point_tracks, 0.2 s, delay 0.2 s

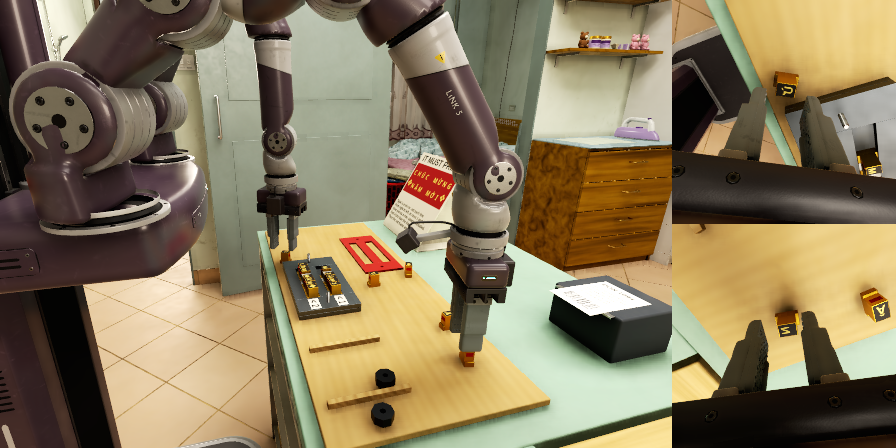R 179 150 528, 0 95 32, -1 -32 95, 32. L -116 42 841, -1 95 32, 97 9 -23, 32. Base. Camera 375, 0 -95 -32
0: (475.0, 251.4, 0.490)
1: (471.0, 343.3, 0.503)
2: (458.7, 321.2, 0.552)
10: (280.6, 188.9, 0.802)
11: (293.7, 243.2, 0.835)
12: (271.5, 240.8, 0.847)
base: (0.000, 0.000, 0.000)

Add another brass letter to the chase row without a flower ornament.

0: (475.2, 251.6, 0.490)
1: (471.2, 343.5, 0.503)
2: (458.8, 321.4, 0.552)
10: (281.8, 197.7, 0.809)
11: (294.7, 251.2, 0.842)
12: (272.4, 248.9, 0.853)
